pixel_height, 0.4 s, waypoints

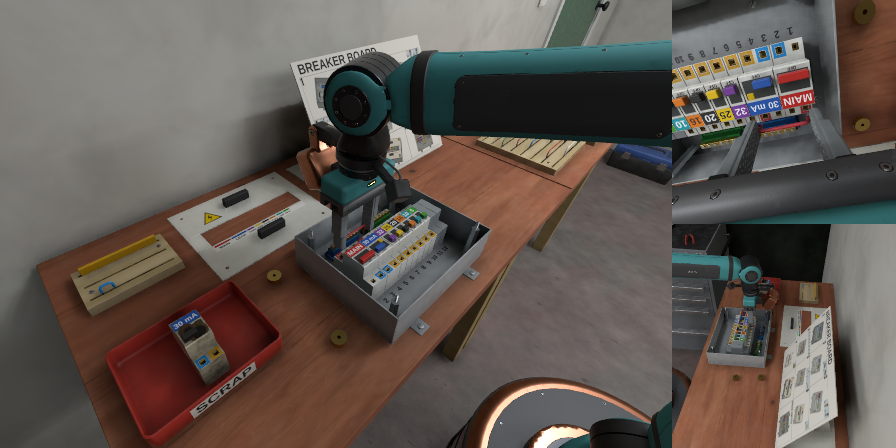R 42 372 412, 0 100 0, -71 0 -70, 57. Base. Camera 460, 2 66 75, 100 -3 0

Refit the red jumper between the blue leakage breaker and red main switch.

R353232084500500500494 B500500500
